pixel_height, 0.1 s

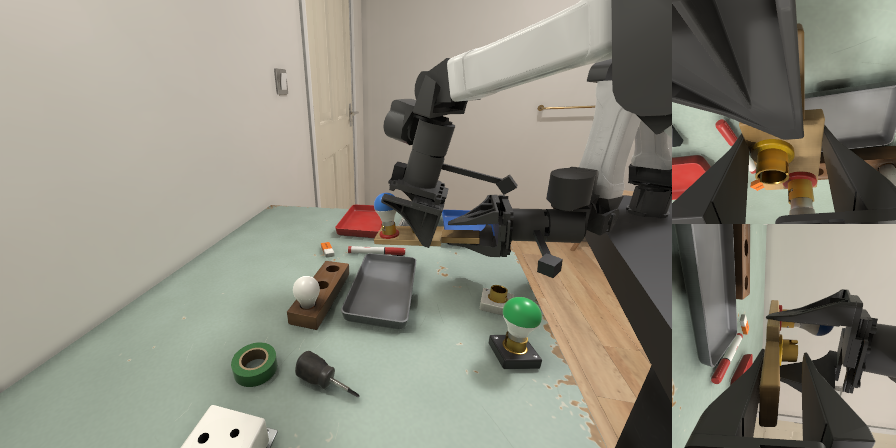R 199 237 504, -94 7 35, -7 -100 3, 34. L 161 246 528, -20 97 12, -38 3 -92, 63. Camera 357, -2 38 92, 100 5 0

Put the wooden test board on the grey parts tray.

R461233119500500499499 L429232111500500500490
